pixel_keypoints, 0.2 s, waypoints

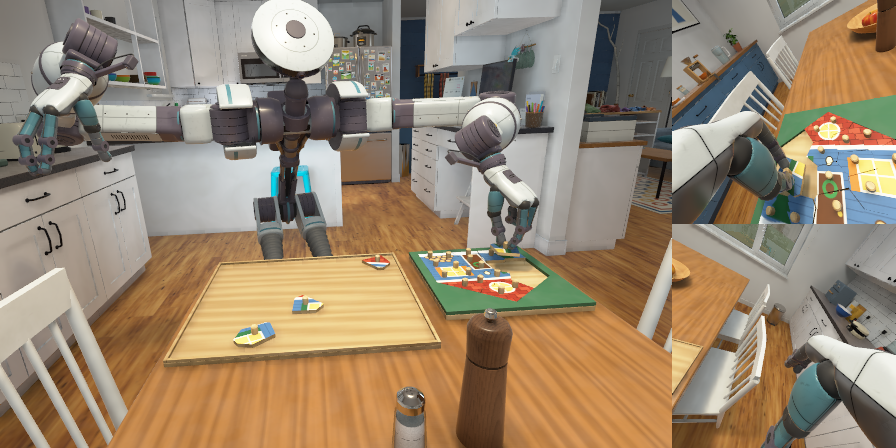R -525 -130 778, 4 95 31, -29 31 -91, 119, tips 21 -14 152, 30 130 154, 6 130 155. L 399 36 899, 2 95 31, -60 -24 76, 0, tips 22 -44 153, 25 -72 154, 9 -56 78. Base. Camera 407, -4 -95 -31

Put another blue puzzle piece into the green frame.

R225309500t500500500i500500500 L686453507676527506685529508t503491498i501508498m500500500 B500500500
